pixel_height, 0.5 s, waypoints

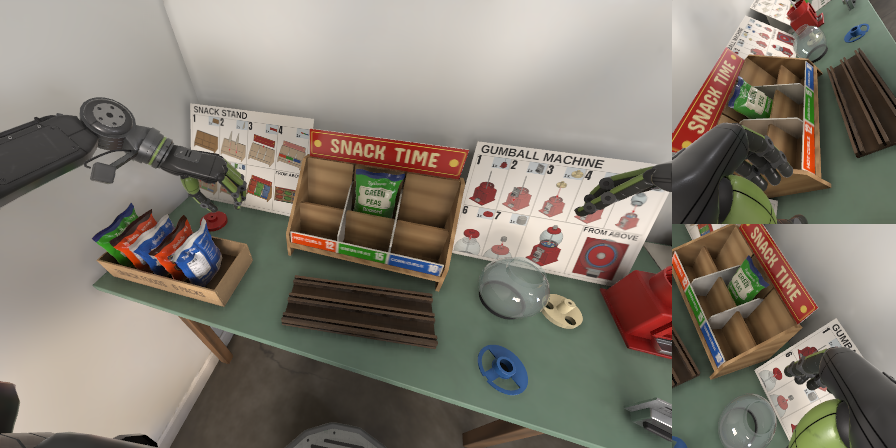R 374 245 219, -1 100 0, -31 0 95, 96, tips 15 -12 123, 21 106 124, 4 106 125, -13 107 122, -28 104 102. L -237 363 419, 14 99 6, -98 15 -11, 37, tips 15 -21 125, 21 -73 125, 4 -73 125, -13 -73 122, -27 -75 110. Base. Head 9 45. Camera 582, 0 71 71, 100 0 0

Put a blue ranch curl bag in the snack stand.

R631237337 L175224183496542501501t500501499i500500500m500499500r500500500l500500500 B500500500
